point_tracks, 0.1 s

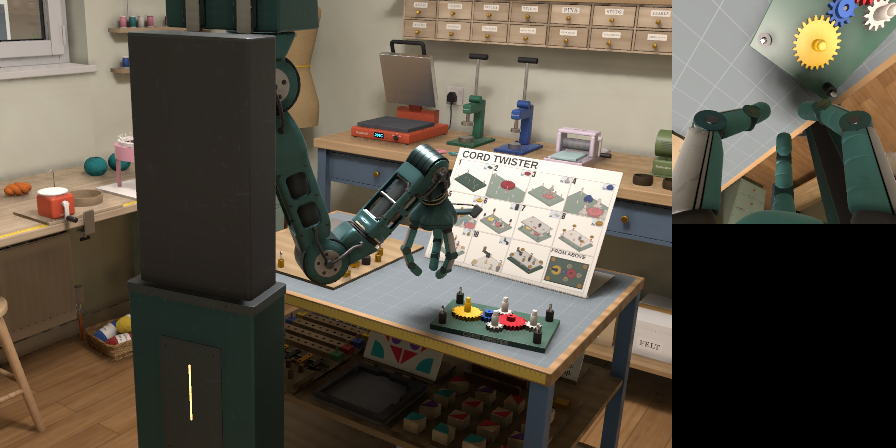R 196 91 1592, -1 96 29, -36 26 -90, 35, tips 0 -25 152, 22 13 152, -23 13 153. Base. Camera 651, 2 -96 -29
0: (432.5, 211.3, 1.557)
1: (432.8, 263.0, 1.616)
2: (426.2, 271.3, 1.567)
3: (0.000, -0.025, 0.152)
4: (0.022, 0.013, 0.152)
5: (-0.023, 0.013, 0.153)
base: (0.000, 0.000, 0.000)

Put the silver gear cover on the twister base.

0: (422.7, 199.8, 1.602)
1: (421.4, 250.2, 1.662)
2: (417.6, 258.3, 1.611)
3: (0.000, -0.025, 0.153)
